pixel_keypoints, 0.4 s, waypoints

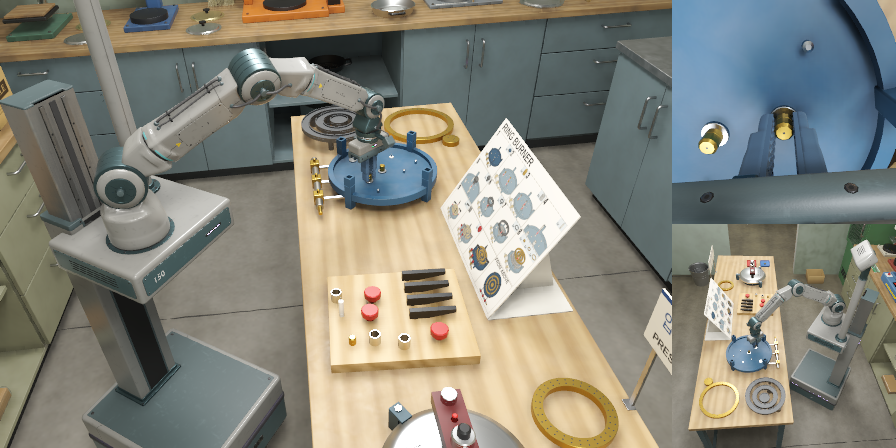R 95 -140 1602, 5 79 61, -75 43 -50, 14. Base. Camera 922, -5 -80 -60

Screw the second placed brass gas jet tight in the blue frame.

R531371500538422500525429500
